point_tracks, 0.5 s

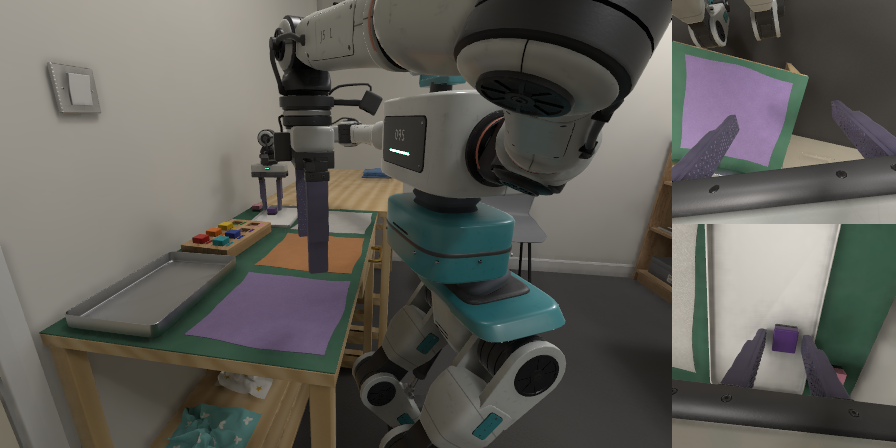R -246 -66 1267, 1 95 31, -99 -3 12, 48. L -36 29 481, 1 95 31, 20 30 -93, 128. Base. Camera 357, -1 -95 -31
0: (269.2, 175.1, 1.231)
1: (280.1, 206.1, 1.263)
2: (262.9, 205.7, 1.271)
10: (307.6, 160.1, 0.444)
11: (317.9, 263.6, 0.412)
12: (304.5, 227.0, 0.550)
base: (0.000, 0.000, 0.000)

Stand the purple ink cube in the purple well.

0: (269.3, 175.7, 1.231)
1: (279.4, 206.8, 1.264)
2: (263.6, 206.4, 1.272)
10: (307.7, 160.1, 0.444)
11: (317.9, 263.5, 0.412)
12: (304.5, 227.0, 0.550)
